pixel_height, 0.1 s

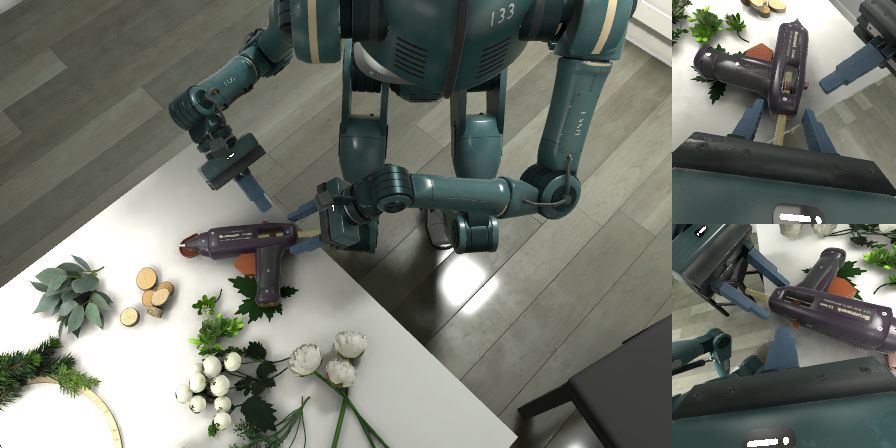R -159 923 475, 54 61 -59, -74 0 -67, 0. L -97 932 423, -78 62 -8, -9 0 100, 54. Camera 962, -3 90 43, 100 3 0

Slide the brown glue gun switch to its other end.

R263205036500500500500 L294233025500500500500
